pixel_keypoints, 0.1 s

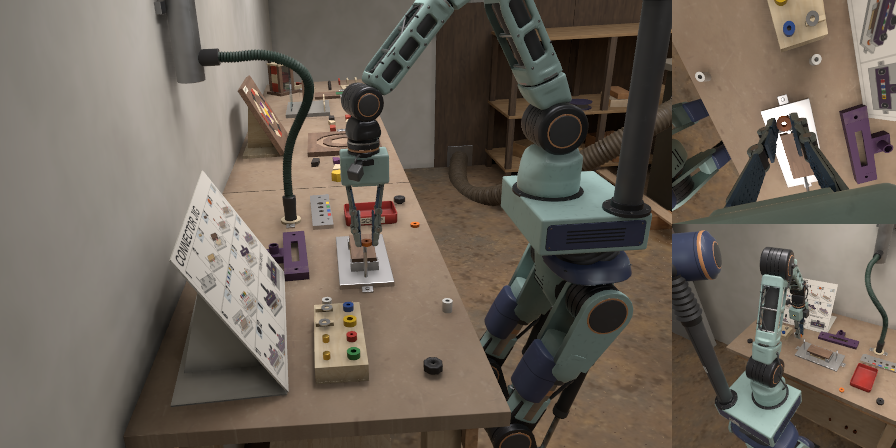R 64 24 1230, 5 92 40, -100 5 0, 22. Base. Camera 1503, -5 -91 -40

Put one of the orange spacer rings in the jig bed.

R525432519535509518519511518
